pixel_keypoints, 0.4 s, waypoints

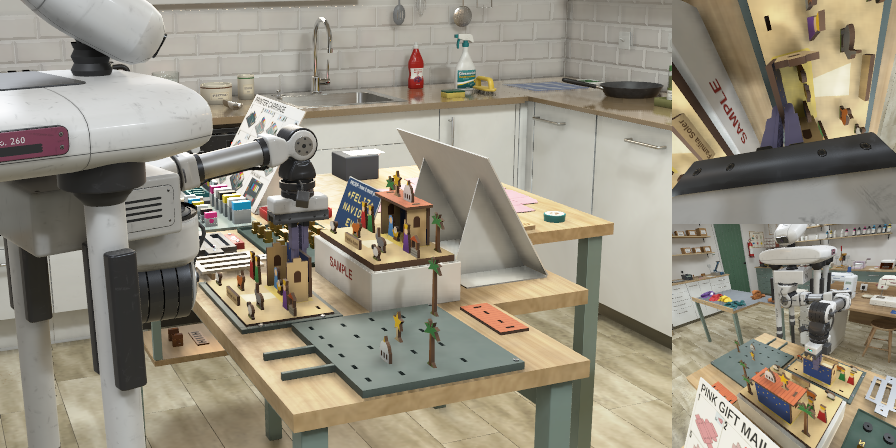R -73 63 1966, 1 97 24, -93 10 -36, 5. Base. Camera 1483, -1 -97 -25

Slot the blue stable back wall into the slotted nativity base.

R461467502467555501458556502 B500500500
